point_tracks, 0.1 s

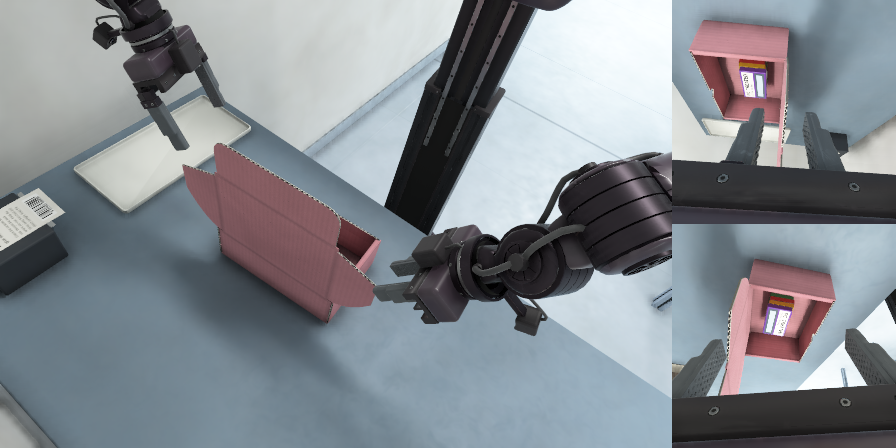R -209 -160 699, 29 72 63, 28 -70 66, 109. L 73 73 589, -57 19 80, -55 63 -55, 35. Base. Camera 732, 13 -59 -79
0: (155.5, 42.3, 0.623)
1: (176.5, 142.9, 0.656)
2: (217.1, 96.6, 0.741)
10: (466.6, 269.4, 0.494)
11: (381.1, 294.7, 0.574)
12: (401.9, 265.0, 0.604)
base: (0.000, 0.000, 0.000)

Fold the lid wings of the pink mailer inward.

0: (131.1, 58.3, 0.620)
1: (147.6, 159.4, 0.648)
2: (207.3, 113.0, 0.722)
10: (466.3, 269.8, 0.494)
11: (381.0, 295.1, 0.575)
12: (401.9, 265.4, 0.605)
